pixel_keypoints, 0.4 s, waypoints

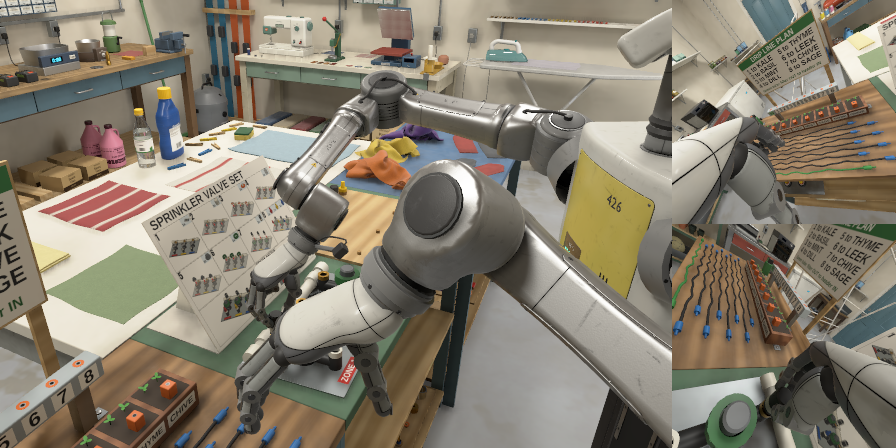R -116 180 1039, -1 89 45, -92 17 -36, 18, tips 16 34 134, 25 68 135, 6 68 135, -11 47 60. L -16 170 516, -1 89 46, 100 -1 4, 104, tips 9 10 133, 25 -112 135, 7 -113 135, -11 -113 131. Base. Camera 1567, 1 -89 -46

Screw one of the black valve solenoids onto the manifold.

R438558501446636496435637507t500527490i498486495m500487494r500500500 L481608501
